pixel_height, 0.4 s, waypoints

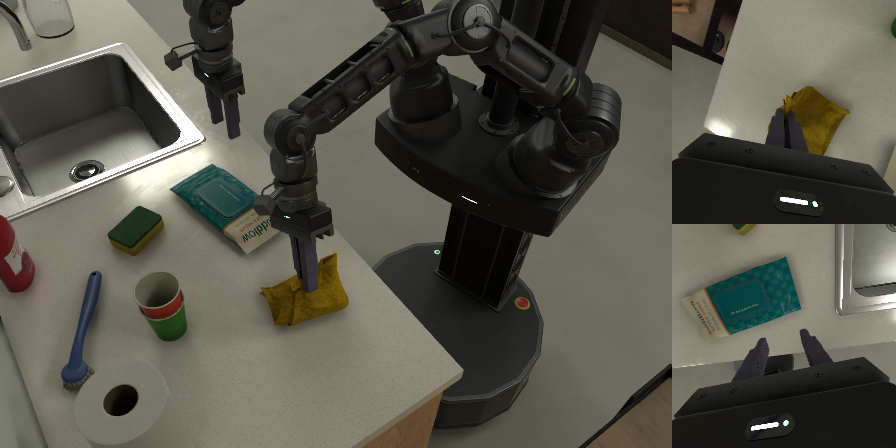R -228 778 975, -2 100 -1, -64 -1 77, 52. L -48 823 606, 9 90 -42, -66 37 66, 5. Camera 917, 0 74 67, 100 0 0

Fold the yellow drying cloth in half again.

R224123139 L303280084493497501495
